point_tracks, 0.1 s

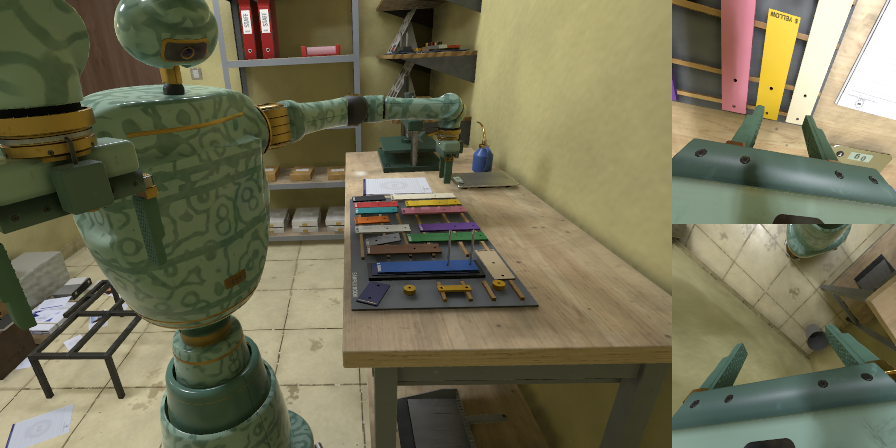R -223 51 362, 5 92 40, 56 -35 75, 110. L 346 -150 1234, 3 92 40, 3 -40 92, 54. Base. Camera 463, -5 -92 -40
0: (53.0, 150.3, 0.314)
1: (13.5, 314.4, 0.313)
2: (158.9, 249.7, 0.410)
10: (446.9, 138.0, 1.186)
11: (441.1, 172.5, 1.268)
12: (446.4, 179.2, 1.200)
base: (0.000, 0.000, 0.000)

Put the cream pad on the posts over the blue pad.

0: (53.0, 150.6, 0.314)
1: (13.5, 314.8, 0.313)
2: (158.9, 250.0, 0.410)
10: (445.9, 145.6, 1.222)
11: (440.6, 178.6, 1.304)
12: (445.7, 185.6, 1.236)
